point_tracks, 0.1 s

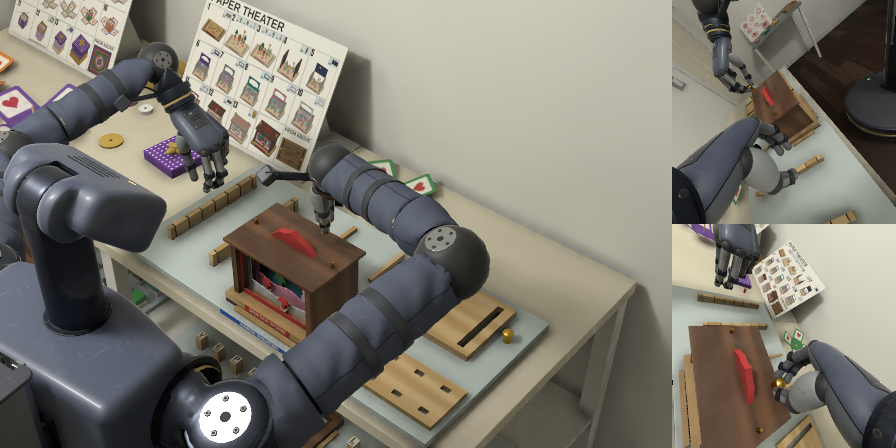R -19 -5 1689, 1 75 66, -2 -66 75, 10, tips 15 35 124, 24 60 125, 6 60 125, -10 43 56, -22 42 51. L -244 -81 1823, 1 78 62, -75 -41 52, 27, tips 15 -26 125, 24 -68 126, 6 -68 126, -10 -41 66, -21 -39 60. Base. Camera 2066, -1 -78 -62
0: (322.6, 163.7, 1.610)
1: (323.9, 225.8, 1.678)
2: (323.7, 213.8, 1.701)
3: (0.015, 0.035, 0.124)
4: (0.024, 0.060, 0.125)
5: (0.006, 0.060, 0.125)
6: (-0.010, 0.043, 0.056)
7: (-0.022, 0.042, 0.051)
10: (194.7, 122.6, 1.749)
11: (192.3, 173.4, 1.836)
12: (210.0, 183.4, 1.811)
13: (0.015, -0.026, 0.125)
14: (0.024, -0.068, 0.126)
15: (0.006, -0.068, 0.126)
16: (-0.010, -0.041, 0.066)
17: (-0.021, -0.039, 0.060)
base: (0.000, 0.000, 0.000)

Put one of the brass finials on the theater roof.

0: (304.6, 154.8, 1.617)
1: (306.3, 214.7, 1.689)
2: (308.3, 207.0, 1.704)
3: (0.016, 0.050, 0.118)
4: (0.022, 0.052, 0.122)
5: (0.005, 0.053, 0.122)
6: (-0.010, 0.042, 0.056)
10: (194.6, 122.6, 1.749)
11: (192.2, 173.3, 1.836)
12: (210.0, 183.4, 1.811)
16: (-0.010, -0.041, 0.065)
base: (0.000, 0.000, 0.001)
